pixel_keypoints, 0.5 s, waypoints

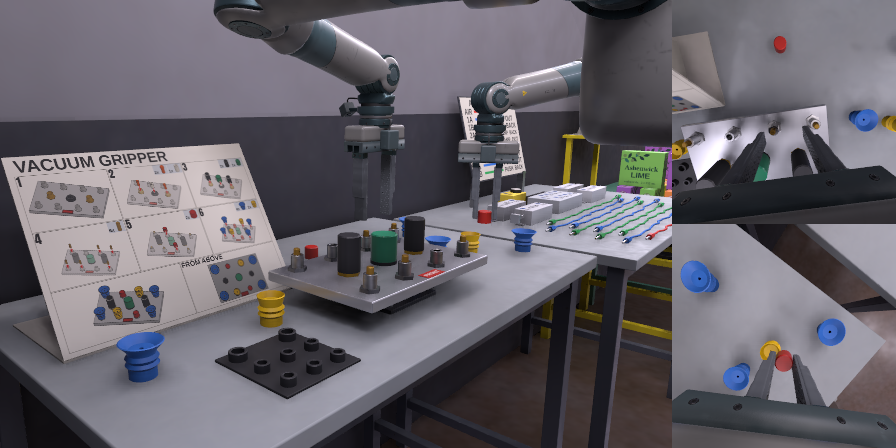R 342 -24 1273, 0 98 22, 96 6 -26, 30. L 74 -25 1086, -1 98 21, 68 -15 72, 68. Base. Camera 340, 0 -98 -21

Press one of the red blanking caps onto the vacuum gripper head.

R625385339613477331631476354 L469394339490494352447507332 B500500500
